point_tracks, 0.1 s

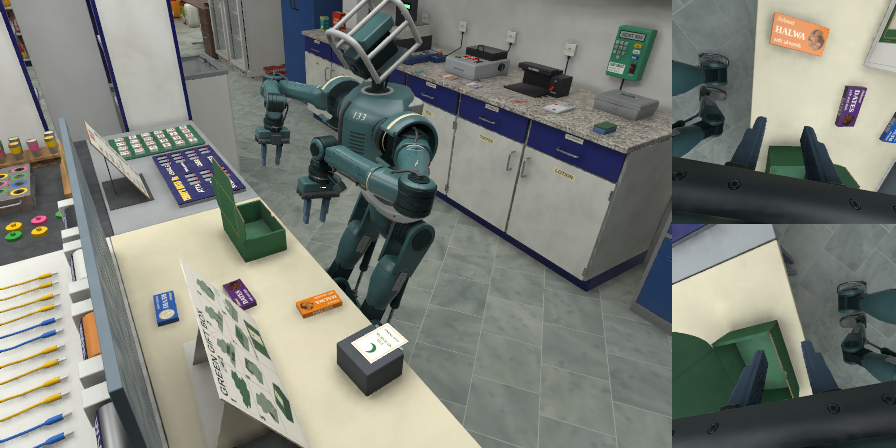R -230 -220 1631, -14 87 48, 90 -10 44, 40. L -61 -17 1305, -15 87 48, -90 9 -44, 40. Base. Camera 906, -1 -84 -54
0: (272.2, 127.6, 1.574)
1: (261.4, 160.8, 1.618)
2: (277.6, 160.2, 1.644)
10: (319.2, 178.1, 1.247)
11: (303.6, 217.9, 1.291)
12: (323.1, 216.2, 1.318)
base: (0.000, 0.000, 0.000)

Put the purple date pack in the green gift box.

0: (272.1, 127.6, 1.574)
1: (261.3, 160.9, 1.618)
2: (277.5, 160.3, 1.644)
10: (301.5, 188.5, 1.245)
11: (285.8, 228.7, 1.288)
12: (309.7, 225.3, 1.320)
